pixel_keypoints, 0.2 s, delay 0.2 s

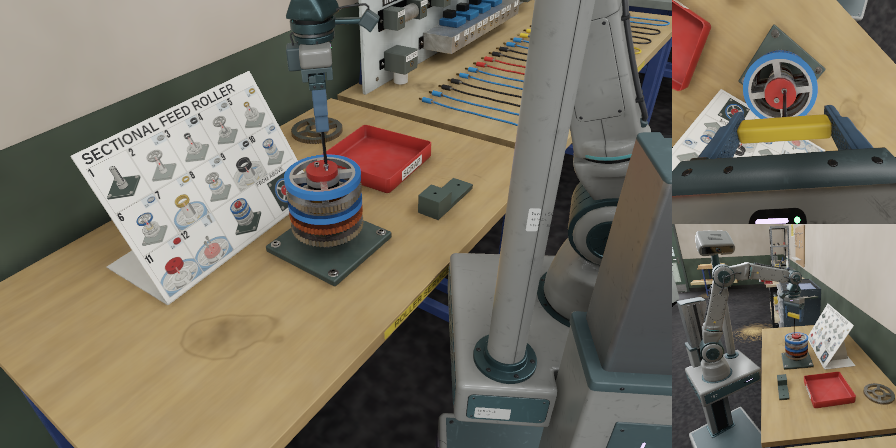R -24 -189 919, 7 81 59, 4 58 -81, 89. Base. Camera 682, -7 -80 -59

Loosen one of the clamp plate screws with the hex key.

R479227504485316499485353509 B500500500
